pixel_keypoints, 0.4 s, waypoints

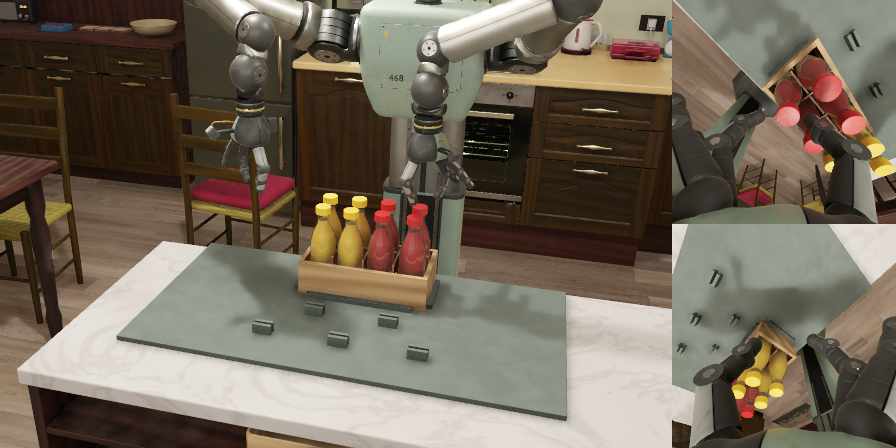R -178 -94 1574, -1 91 41, -49 -36 79, 53, tips 0 -36 145, 23 102 129, 0 35 147, -23 103 129. L 195 -62 1583, 2 91 42, -87 22 -44, 44, tips 0 32 145, 23 -102 129, 0 -30 147, -23 -100 131. Base. Camera 824, 1 -91 -41

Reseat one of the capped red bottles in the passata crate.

R415353500425442498410425501t500500500i500500500m500500500r500500499 L585379505570462505596453506t500500501i500501500m500500500r500498498 B500500500
